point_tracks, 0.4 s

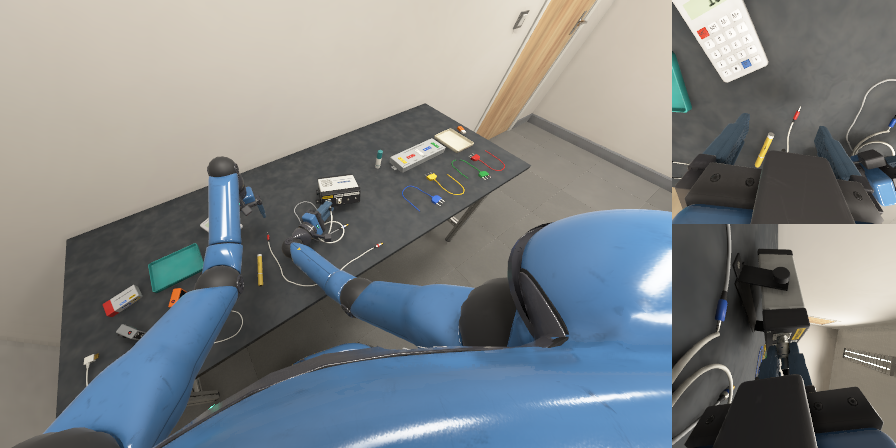R -29 -69 890, 55 -67 50, -28 -71 -65, 17. L -314 -21 806, 0 58 82, 90 -35 25, 94. Camera 771, 0 -57 -82
0: (309.5, 226.3, 0.831)
1: (329.1, 209.2, 0.902)
2: (326.3, 202.2, 0.879)
10: (235.9, 194.5, 0.709)
11: (263.4, 211.9, 0.821)
12: (231.8, 222.8, 0.792)

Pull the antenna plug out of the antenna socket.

0: (309.7, 227.1, 0.826)
1: (329.0, 208.9, 0.894)
2: (326.9, 203.7, 0.877)
10: (235.8, 194.7, 0.707)
11: (263.5, 212.0, 0.819)
12: (231.7, 222.9, 0.791)
